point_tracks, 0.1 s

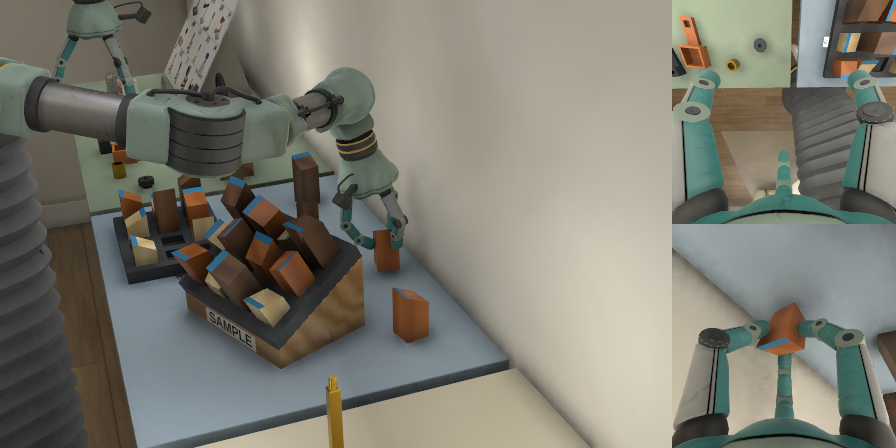R 78 20 1395, 28 86 43, -54 -23 81, 38, tips 0 -27 146, 22 13 145, -24 15 146. L -427 -259 1620, 4 90 43, 74 26 -62, 142, tips 0 82 147, 71 -41 147, -71 -41 147. Base. Camera 681, -5 -90 -43
0: (363.9, 168.5, 1.343)
1: (395.3, 239.8, 1.372)
2: (373.9, 231.1, 1.418)
3: (0.000, -0.027, 0.146)
4: (0.022, 0.013, 0.145)
5: (-0.024, 0.015, 0.146)
10: (91.7, 16.3, 1.569)
11: (128.6, 89.1, 1.570)
12: (77.5, 75.1, 1.670)
13: (0.000, 0.082, 0.147)
14: (0.071, -0.041, 0.147)
15: (-0.071, -0.041, 0.147)
base: (0.000, 0.000, 0.000)

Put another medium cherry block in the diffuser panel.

0: (334.3, 137.0, 1.325)
1: (365.9, 205.5, 1.370)
2: (345.9, 201.3, 1.399)
3: (0.000, -0.022, 0.144)
4: (0.018, 0.010, 0.144)
5: (-0.018, 0.010, 0.144)
10: (91.3, 16.2, 1.568)
11: (128.3, 89.0, 1.569)
12: (77.2, 75.0, 1.670)
